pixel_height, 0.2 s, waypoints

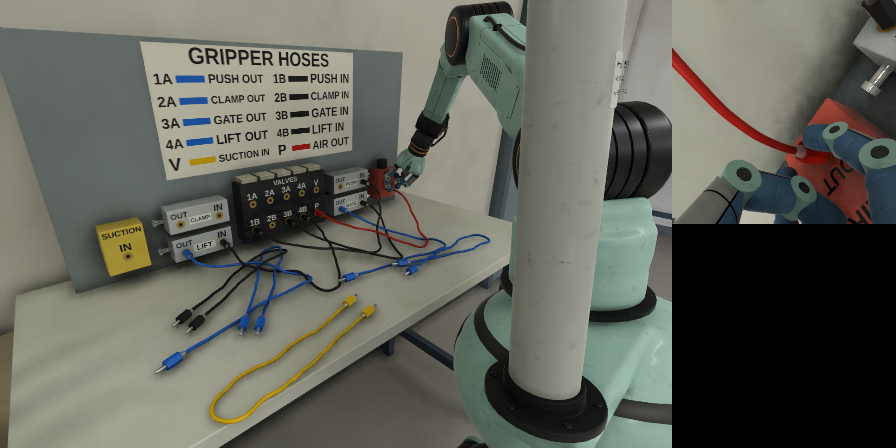R 199 333 1128, -30 89 35, -57 -46 69, 35, tips 0 28 101, 19 13 147, -22 15 148. Base. Camera 413, 0 37 93, 100 1 0

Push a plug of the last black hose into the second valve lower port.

R396188080500500500498t500500501i500500500m502497499 B500500500
